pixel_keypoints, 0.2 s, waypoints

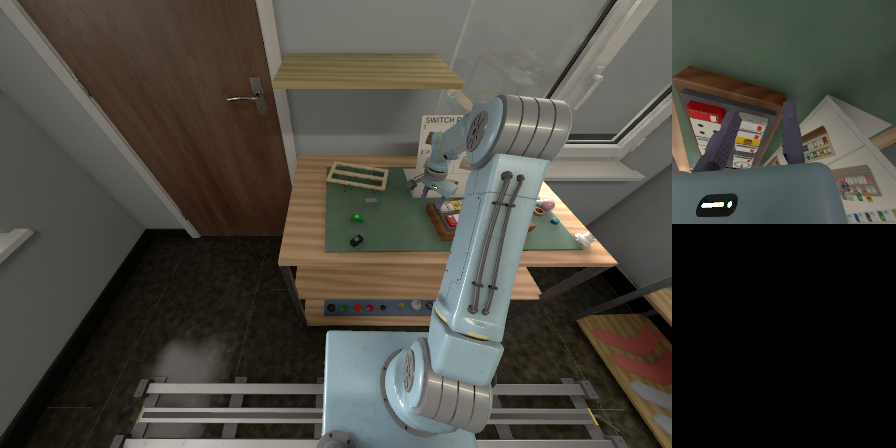R 312 -97 780, -1 64 77, -63 -60 49, 51. Base. Camera 637, 0 -64 -77

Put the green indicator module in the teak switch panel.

R583417497583467500565453495 B500500500
